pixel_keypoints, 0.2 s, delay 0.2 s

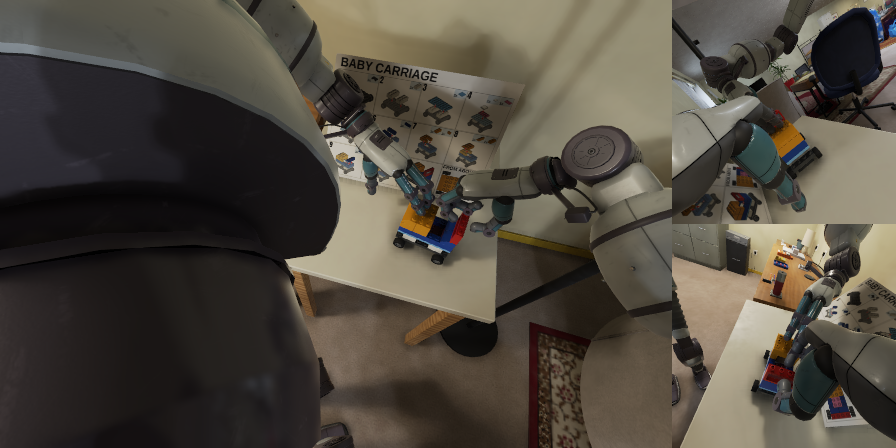R 270 1 645, -9 62 78, -85 -46 27, 13, tips 24 34 133, 26 82 135, 9 55 92. L 137 -62 698, 31 67 68, -69 -34 64, 119, tips 21 14 152, 30 -130 153, 6 -128 155. Base. Head 67 62. Camera 1443, 0 -48 -88

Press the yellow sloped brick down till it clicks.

R656428467634497473622488470t500500500i500500500m500500500 L540377473528433477577457475t500500500i500500500m500499500 B500500500
